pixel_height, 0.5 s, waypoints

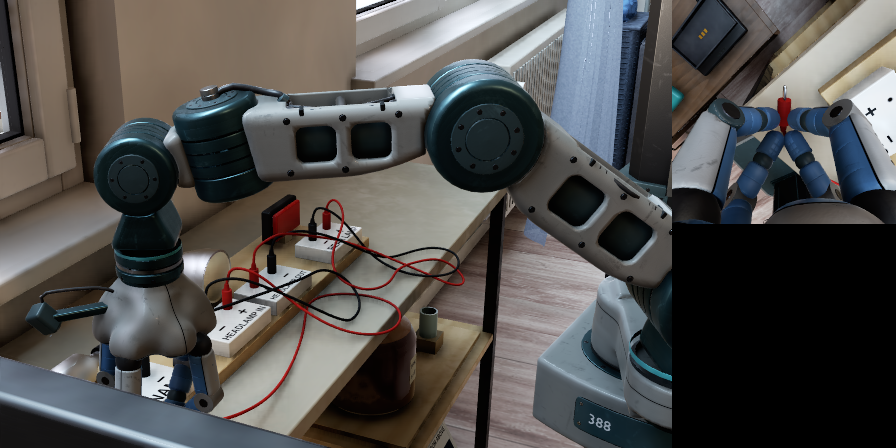R -166 505 745, 0 100 1, 36 0 93, 12, tips 0 -18 157, 18 0 157, 0 13 155, -13 0 155. Base. Camera 576, 0 37 93, 100 0 0

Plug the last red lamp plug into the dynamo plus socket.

R151402070499572500488t500503499i494500497m500499499r501500500 B500500500
